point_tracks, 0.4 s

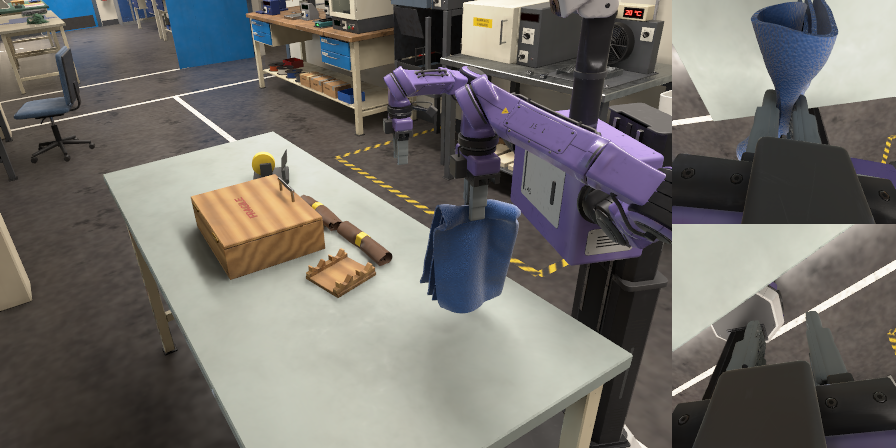R 186 -193 1543, 7 87 49, -11 -48 87, 40. L 263 -26 1021, 8 87 48, -16 -46 87, 14. Base. Camera 1644, -8 -87 -48
0: (399.1, 115.4, 1.484)
1: (402.0, 159.8, 1.516)
2: (397.5, 152.0, 1.569)
10: (476.5, 150.2, 0.963)
11: (469.9, 205.6, 1.036)
12: (476.9, 213.6, 1.006)
base: (0.000, 0.000, 0.000)

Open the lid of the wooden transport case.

0: (399.1, 115.4, 1.485)
1: (402.0, 159.8, 1.517)
2: (397.4, 152.1, 1.569)
10: (476.4, 149.5, 0.964)
11: (470.6, 205.7, 1.033)
12: (476.1, 212.1, 1.009)
base: (0.000, 0.000, -0.001)
